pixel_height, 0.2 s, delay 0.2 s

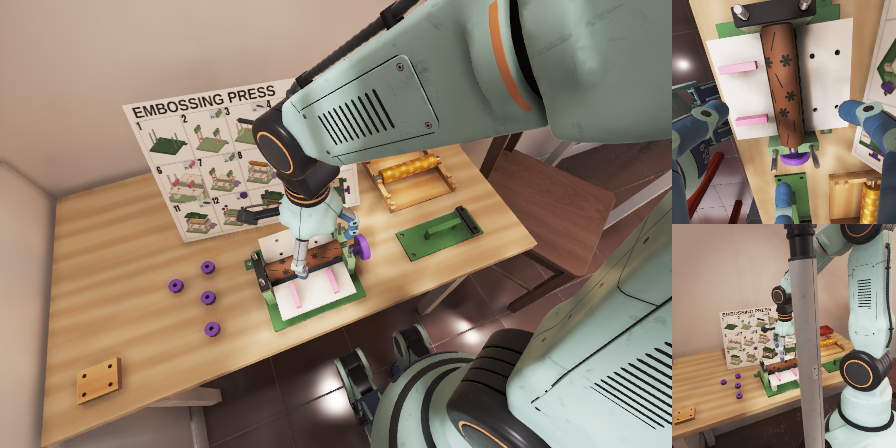R -37 484 245, 0 100 0, 28 0 96, 106, tips 0 -61 147, 53 30 147, -53 30 147. Base. Head -22 60. Camera 642, 0 87 50, 100 0 0

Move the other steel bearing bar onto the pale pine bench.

R254258156499571501501t500500500i501500500m499501500 B500500500 E500499
